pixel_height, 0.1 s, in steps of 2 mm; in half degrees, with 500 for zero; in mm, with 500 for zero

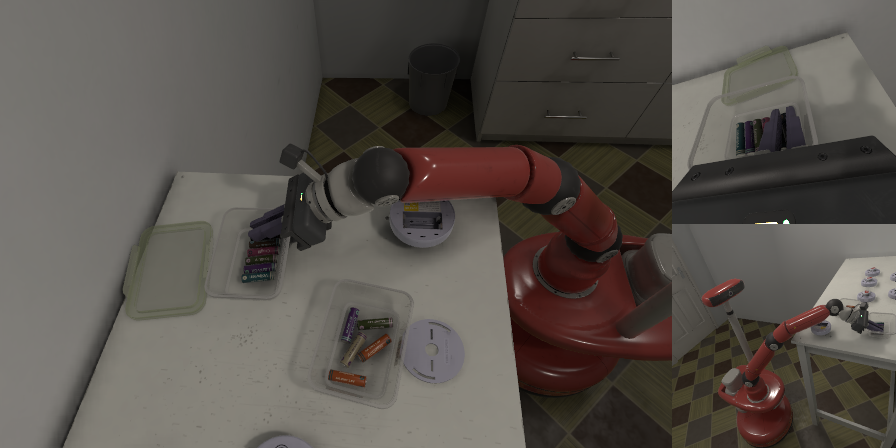R -164 548 356, -86 50 -2, 3 9 100, 8. Camera 1519, -6 83 55, 100 7 0

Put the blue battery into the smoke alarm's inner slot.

R261229484500500496501
